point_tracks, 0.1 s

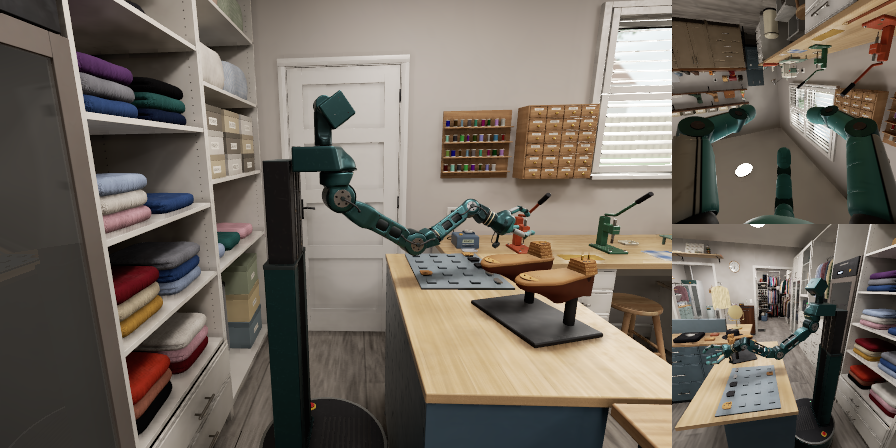R 753 1 1382, 93 6 35, -22 -69 70, 66, tips 0 -46 152, 34 20 153, -34 19 152. Base. Camera 1433, -2 -98 -21
0: (500.0, 221.5, 1.340)
1: (529.6, 230.9, 1.353)
2: (516.8, 216.1, 1.412)
3: (0.000, -0.046, 0.152)
4: (0.034, 0.020, 0.153)
5: (-0.034, 0.019, 0.152)
base: (0.000, 0.000, 0.000)

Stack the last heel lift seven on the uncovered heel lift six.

0: (493.9, 220.1, 1.382)
1: (521.1, 230.5, 1.401)
2: (505.9, 220.5, 1.471)
5: (-0.033, 0.020, 0.152)
